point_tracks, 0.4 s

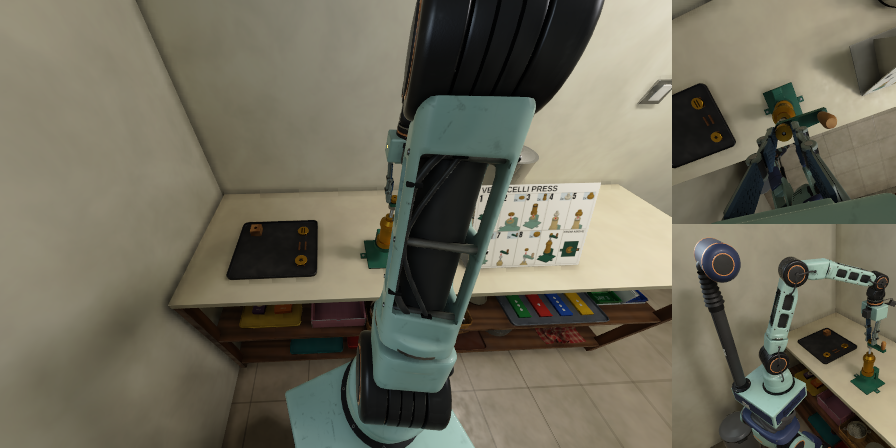R 176 -84 659, 1 70 71, 100 4 -5, 26. Base. Head -22 45. Camera 1498, 0 -71 -71
0: (403.3, 157.3, 0.574)
1: (386.8, 194.1, 0.661)
2: (402.6, 194.6, 0.658)
base: (0.000, 0.000, 0.000)
head: (-0.385, 0.784)

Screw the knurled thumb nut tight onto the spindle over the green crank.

0: (403.4, 157.3, 0.574)
1: (384.8, 194.0, 0.661)
2: (404.7, 194.7, 0.658)
